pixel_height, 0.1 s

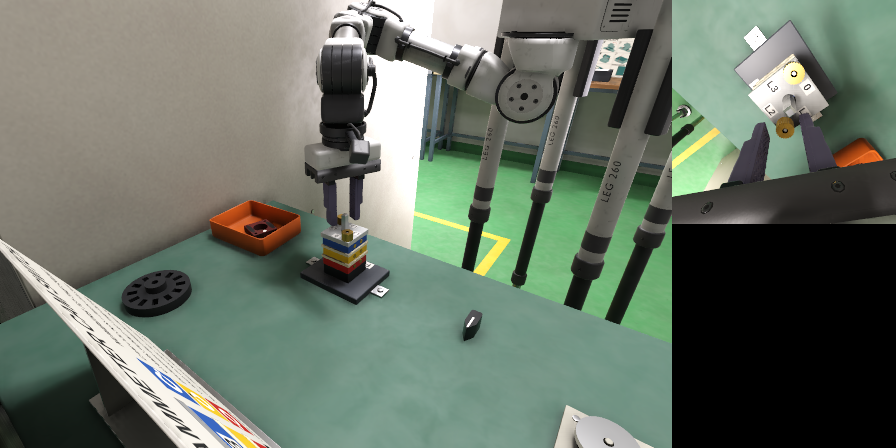R 9 282 562, 0 100 0, -89 0 -46, 32. Base. Camera 390, -1 47 88, 100 1 0

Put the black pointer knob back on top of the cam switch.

R342206122500500500500 B500500500
